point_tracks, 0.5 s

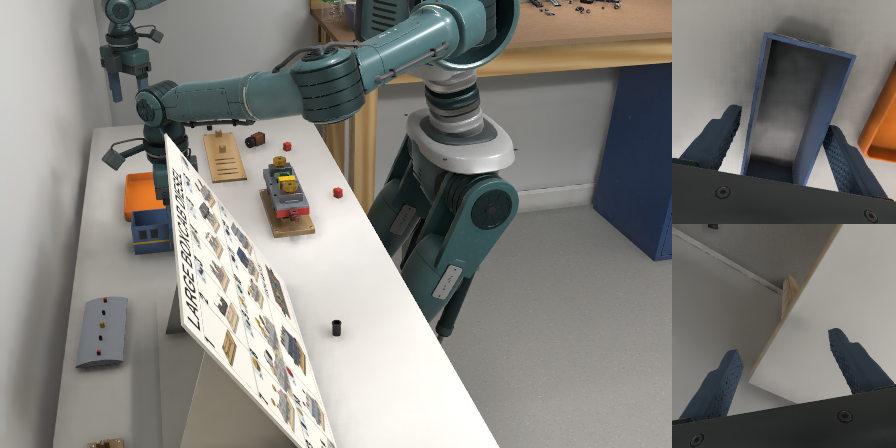R -466 -281 1655, -1 87 50, 83 28 -48, 78. L -267 -2 1212, 0 87 50, -21 -49 85, 75. Base. Camera 1485, 0 -87 -49
0: (122.6, 47.3, 1.596)
1: (115.1, 95.2, 1.679)
2: (145.2, 103.8, 1.632)
10: (166.7, 155.9, 1.153)
11: (174.2, 208.4, 1.253)
12: (175.6, 236.0, 1.172)
base: (0.000, 0.000, 0.000)

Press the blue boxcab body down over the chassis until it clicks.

0: (122.6, 47.3, 1.596)
1: (115.1, 95.2, 1.679)
2: (145.2, 103.7, 1.632)
10: (166.6, 155.4, 1.153)
11: (174.3, 212.1, 1.240)
12: (175.3, 231.0, 1.185)
